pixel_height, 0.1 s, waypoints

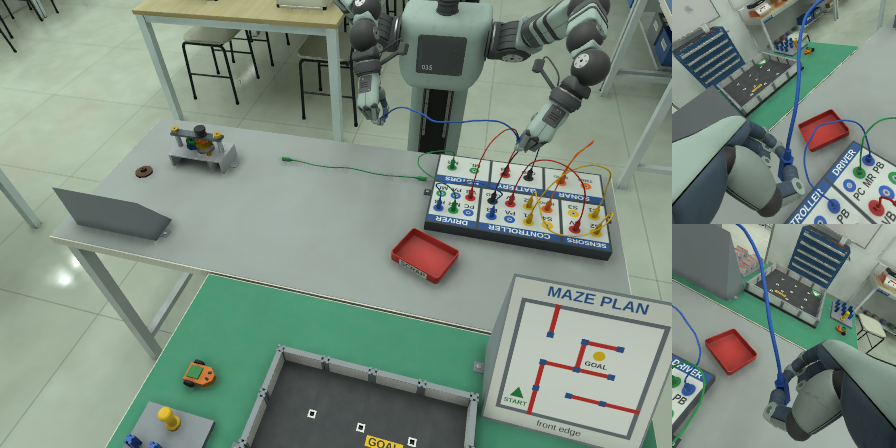R 84 639 943, 41 91 -4, -38 13 -91, 3, tips 14 28 90, 15 48 91, 5 38 53, -8 37 46. L 374 638 823, -28 91 30, 51 -13 85, 2, tips 14 -28 90, 15 -48 91, 6 -38 53, -8 -35 47. Base. Camera 925, -4 73 69, 100 5 0

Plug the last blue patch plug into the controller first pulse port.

R383120286500500500499t500506498i501494497m500500500r500500500 L517144287499500500498t501493497i501507496m500500500r500500500 B515517490
